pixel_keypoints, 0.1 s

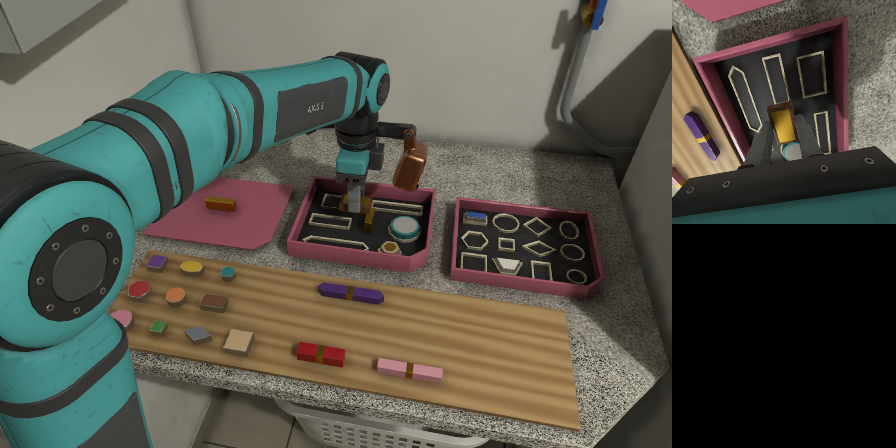R 36 -46 937, 2 74 67, 21 -66 72, 31. Camera 678, -2 -74 -68

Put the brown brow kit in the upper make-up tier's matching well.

R505356543504449544508428537
